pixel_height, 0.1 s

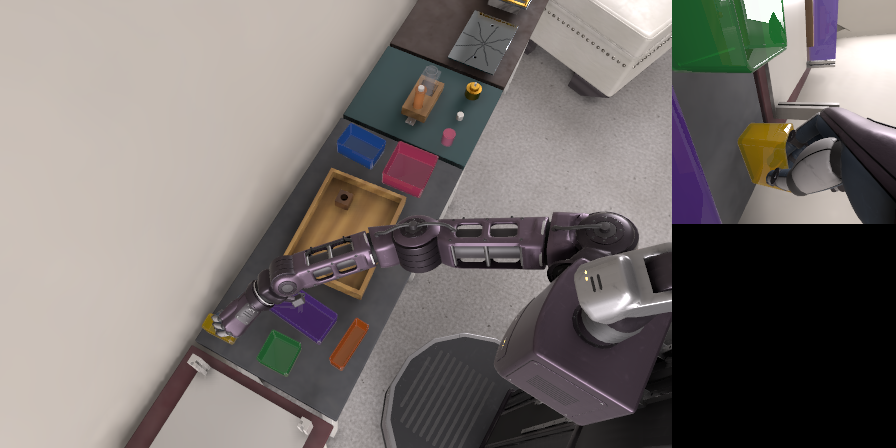R -241 1104 310, -63 74 22, -40 -7 -92, 1, tips 13 32 105, 20 45 106, 5 45 106, -9 34 55, -18 33 50. Base. Camera 1143, 0 90 44, 100 0 0

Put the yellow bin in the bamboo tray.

R222319051500500500499t504529486i497489494m499487493r500500497l500500498 B500500500
